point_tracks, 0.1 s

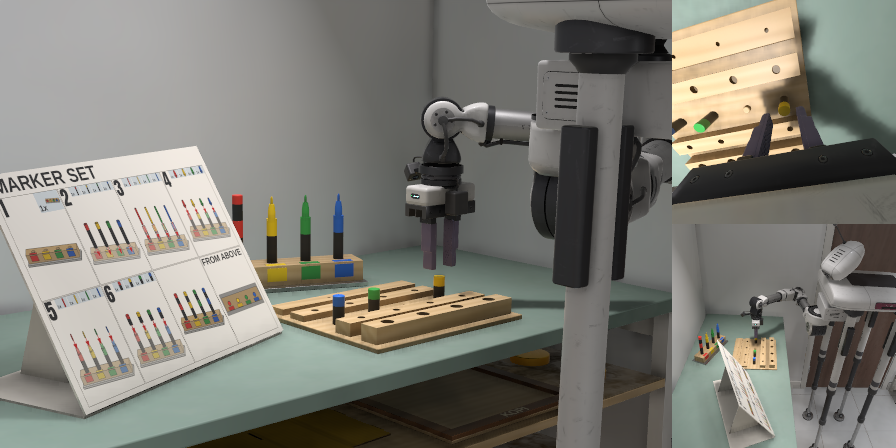R 164 57 1758, 0 99 16, 76 -10 64, 34. Base. Camera 429, 1 -99 -17
0: (440.0, 183.7, 1.738)
1: (426.6, 261.0, 1.740)
2: (450.5, 256.8, 1.775)
base: (0.000, 0.000, 0.000)

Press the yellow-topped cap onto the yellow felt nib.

0: (440.0, 183.5, 1.739)
1: (426.5, 260.8, 1.740)
2: (450.4, 256.7, 1.775)
